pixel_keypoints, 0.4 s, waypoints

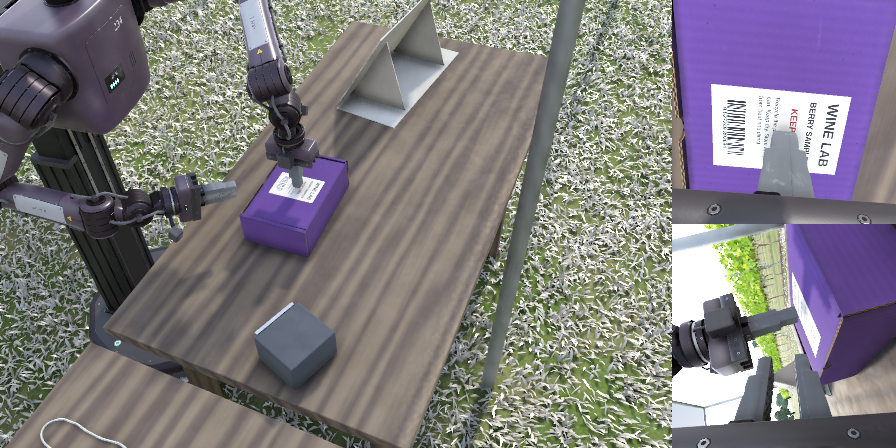R -238 -77 1483, 92 -20 32, -13 62 78, 17. L -90 -100 1539, 8 69 72, 92 23 -32, 0. Base. Camera 1156, -6 -68 -73

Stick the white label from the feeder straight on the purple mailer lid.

R325472474380439464379473485 L445377510456437510448434509 B500500500
